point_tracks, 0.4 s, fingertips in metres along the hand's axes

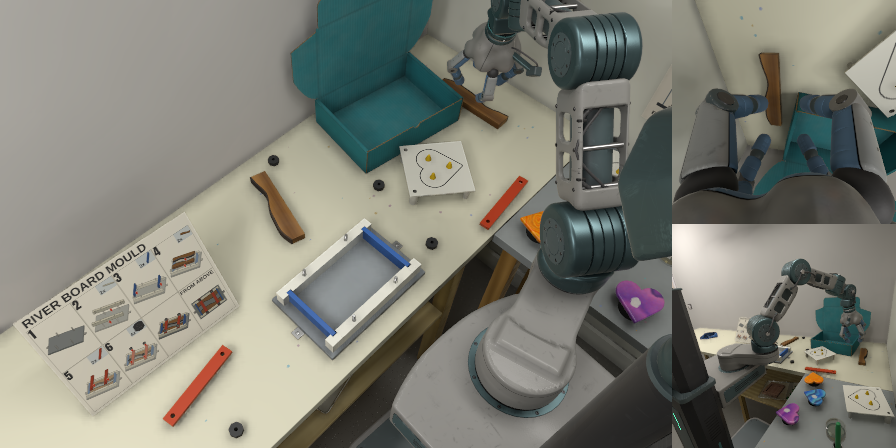R 311 -314 1304, -1 32 95, -100 -1 -1, 64, tips 0 -41 157, 41 0 157, 0 41 158, -41 0 157. Base. Camera 1049, -1 -56 -83
0: (493.5, 44.5, 1.190)
1: (498.2, 78.3, 1.304)
2: (459.6, 77.7, 1.303)
3 thumb: (0.000, -0.041, 0.157)
4 index: (0.041, 0.000, 0.157)
5 middle: (0.000, 0.041, 0.158)
6 ring: (-0.041, 0.000, 0.157)
base: (0.000, 0.000, 0.000)

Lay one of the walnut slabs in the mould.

0: (506.1, 39.7, 1.251)
1: (508.8, 83.9, 1.352)
2: (472.0, 82.1, 1.349)
5 middle: (0.000, 0.041, 0.157)
